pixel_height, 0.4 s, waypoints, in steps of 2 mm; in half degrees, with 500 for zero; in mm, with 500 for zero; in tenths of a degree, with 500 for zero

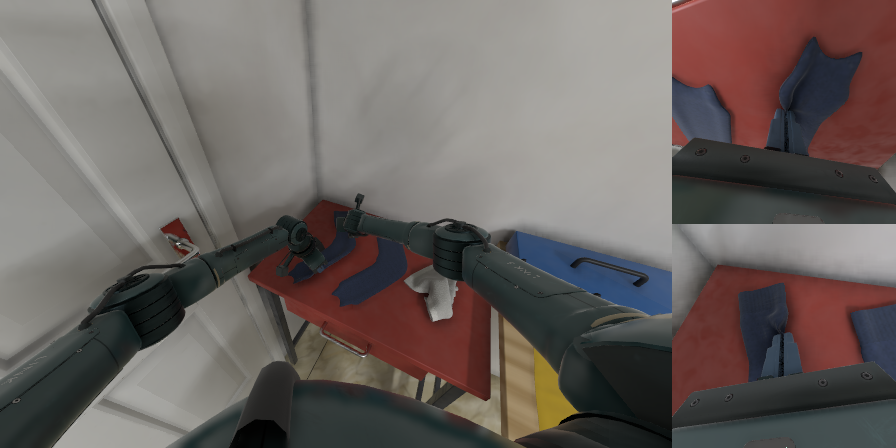R 57 562 641, 0 70 71, 100 0 1, 3. L -52 562 448, 26 94 21, -61 -1 80, 2. Base. Camera 1379, 0 65 76, 100 0 0

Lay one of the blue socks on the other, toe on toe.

R355223418498501499497 L322263419499501499498 B500500500
